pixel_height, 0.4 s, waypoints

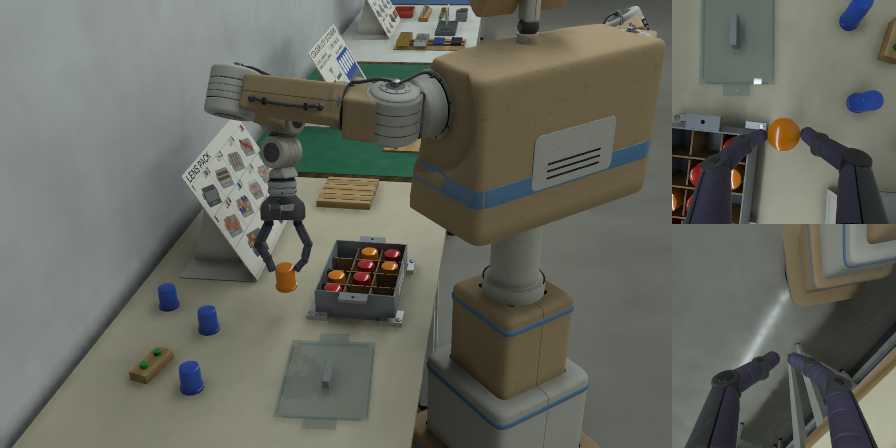R 487 837 1706, -1 100 0, -95 -1 -31, 8, tips 0 -13 146, 0 12 146. L -138 801 1365, -2 95 -32, -100 0 6, 37, tips 0 27 146, 0 -27 146. Base. Camera 933, -2 46 89, 100 4 0

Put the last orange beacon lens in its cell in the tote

R544198096500500500499i500500500 L342256136486444501485t500498499i500503499 B500500500
